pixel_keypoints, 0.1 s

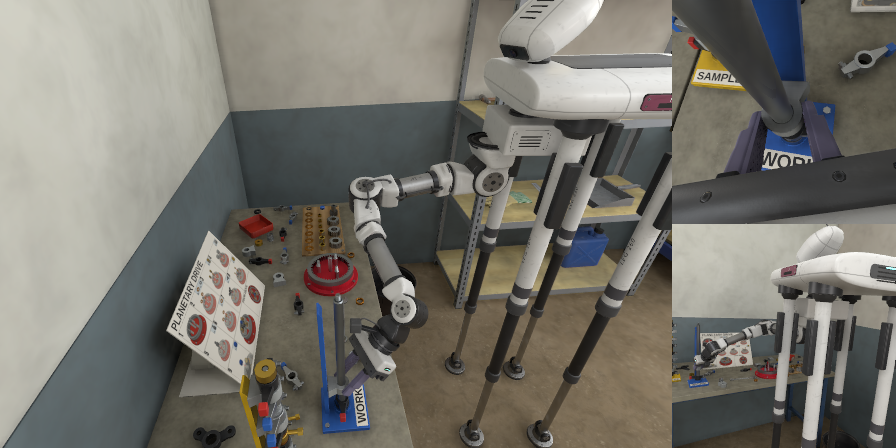R 19 360 806, -64 76 15, -39 -49 78, 35. Base. Camera 845, -3 -84 -54

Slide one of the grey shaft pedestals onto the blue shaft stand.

R541689518511756523503732512 B500500500
